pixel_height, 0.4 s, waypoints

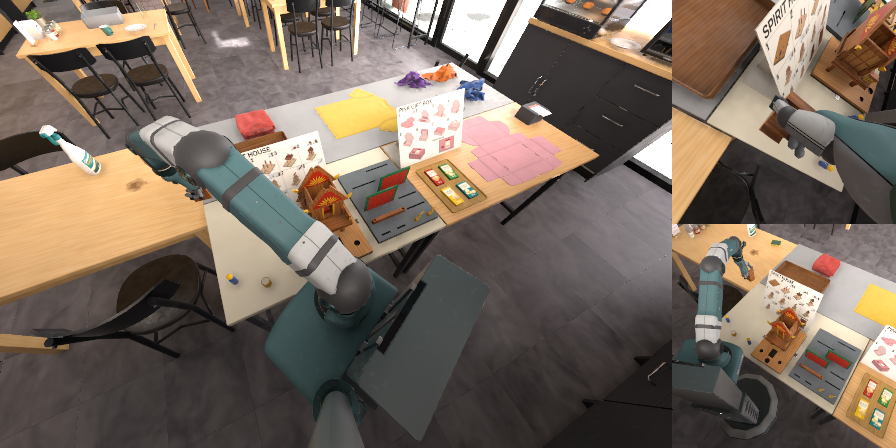R -540 621 503, -59 80 -14, 78 60 18, 0, tips 75 85 71, 22 59 89, 5 59 93. Base. Head -51 58. Camera 864, 0 85 53, 100 0 0

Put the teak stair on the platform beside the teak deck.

R171178338500480499500t473509497i500500500m500500500 B500500500
